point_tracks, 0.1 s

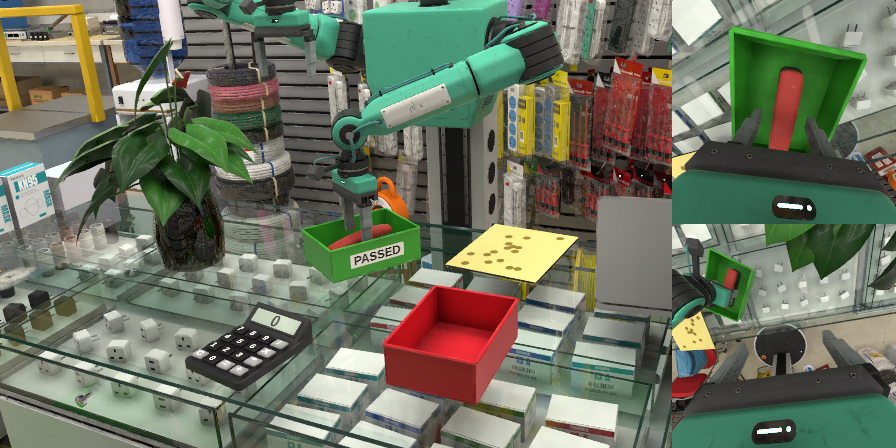R -104 -325 1547, 8 93 36, -87 -11 48, 110. L 45 11 1486, 9 93 35, -43 -28 86, 64. Camera 620, -8 -93 -36
0: (279.6, 11.6, 1.503)
1: (312.1, 70.3, 1.515)
2: (260.8, 69.7, 1.578)
10: (352.4, 172.2, 1.444)
11: (347.8, 222.7, 1.522)
12: (366.7, 234.6, 1.450)

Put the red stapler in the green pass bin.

0: (279.6, 11.6, 1.503)
1: (312.1, 70.3, 1.515)
2: (260.8, 69.8, 1.578)
10: (351.8, 148.2, 1.429)
11: (347.3, 200.4, 1.508)
12: (366.4, 211.3, 1.436)
